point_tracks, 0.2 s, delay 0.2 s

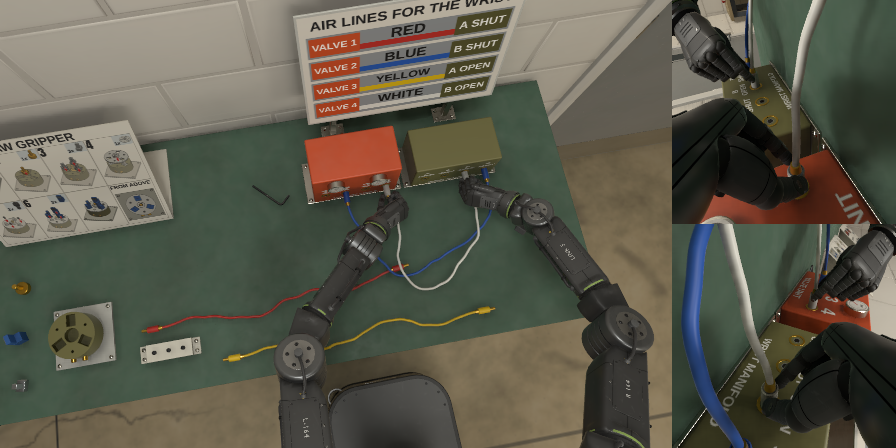R 326 -106 1259, -15 -67 72, -98 17 -4, 5, tips 13 28 104, 13 53 106, 6 38 52, -8 36 46, -18 35 43. L 130 -67 1253, -14 -66 73, -98 17 -3, 7, tips 14 -26 105, 13 -52 106, 6 -38 53, -8 -37 47, -18 -35 43. Base. Camera 1263, 0 -23 -97
0: (485.0, 211.9, 1.172)
1: (472.3, 179.0, 1.259)
2: (462.5, 180.7, 1.258)
3: (0.013, 0.028, 0.104)
4: (0.013, 0.053, 0.106)
5: (0.006, 0.038, 0.052)
6: (-0.008, 0.036, 0.046)
7: (-0.018, 0.035, 0.043)
10: (399.3, 228.5, 1.165)
11: (382.6, 196.6, 1.253)
12: (393.3, 194.7, 1.253)
13: (0.014, -0.026, 0.105)
14: (0.013, -0.052, 0.106)
15: (0.006, -0.038, 0.053)
16: (-0.008, -0.037, 0.047)
17: (-0.018, -0.035, 0.043)
base: (0.000, 0.000, 0.000)

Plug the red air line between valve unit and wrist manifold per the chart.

0: (486.9, 224.5, 1.118)
1: (479.9, 191.4, 1.210)
2: (464.7, 192.6, 1.210)
3: (0.013, 0.019, 0.104)
4: (0.013, 0.060, 0.105)
5: (0.006, 0.036, 0.057)
6: (-0.008, 0.035, 0.051)
7: (-0.018, 0.033, 0.047)
10: (393.4, 242.7, 1.109)
11: (369.2, 212.6, 1.199)
12: (384.4, 208.1, 1.202)
13: (0.014, -0.019, 0.104)
14: (0.013, -0.060, 0.106)
15: (0.006, -0.037, 0.058)
16: (-0.008, -0.035, 0.051)
17: (-0.018, -0.033, 0.047)
